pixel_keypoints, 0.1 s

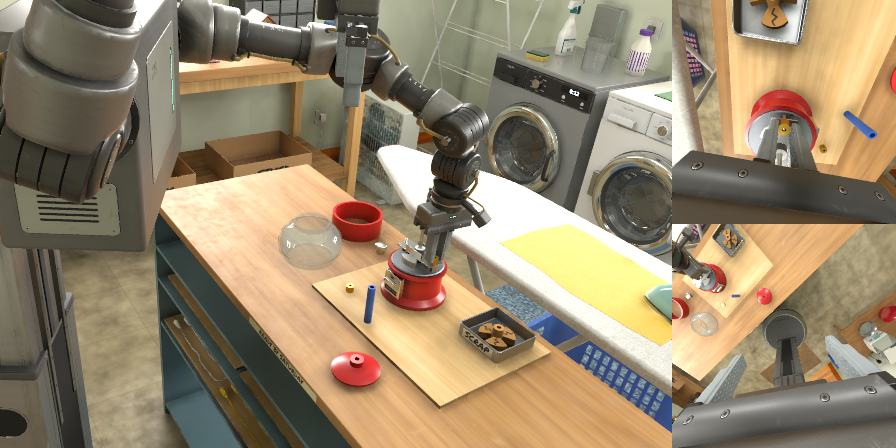R 14 -183 841, -8 87 49, 7 49 -87, 110. L 204 64 1351, -11 84 52, -87 17 -46, 17. Base. Camera 828, 8 -87 -49

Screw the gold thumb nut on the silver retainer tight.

R519143500 L608470499590545504604544496 B500500500
